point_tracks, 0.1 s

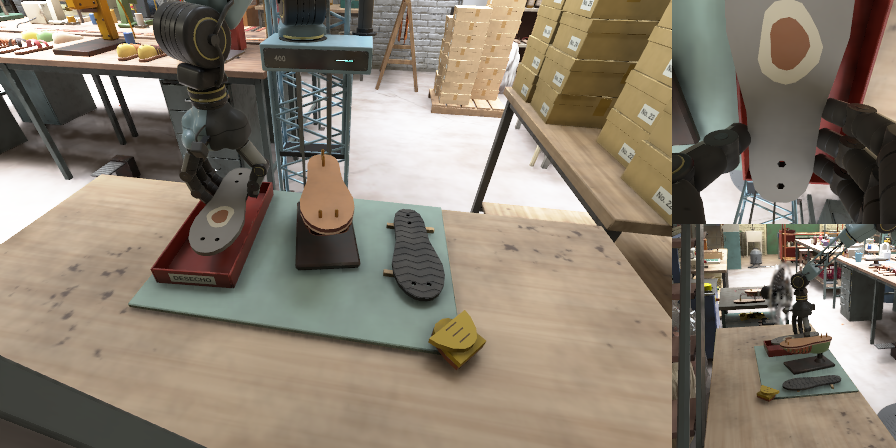R -213 -76 675, 0 74 67, -100 -5 5, 58, tips 0 -42 176, 30 41 178, 0 39 178, -30 39 178. Camera 458, 1 -78 -62
0: (217.2, 132.0, 0.595)
1: (249.8, 187.0, 0.673)
2: (212.4, 185.3, 0.677)
3: (0.000, -0.042, 0.176)
4: (0.030, 0.041, 0.178)
5: (0.000, 0.039, 0.178)
6: (-0.030, 0.039, 0.178)

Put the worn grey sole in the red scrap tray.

0: (213.8, 146.2, 0.615)
1: (241.9, 198.4, 0.693)
2: (212.6, 196.6, 0.696)
3: (0.000, -0.017, 0.169)
4: (0.030, 0.025, 0.175)
5: (0.000, 0.024, 0.175)
6: (-0.030, 0.026, 0.175)
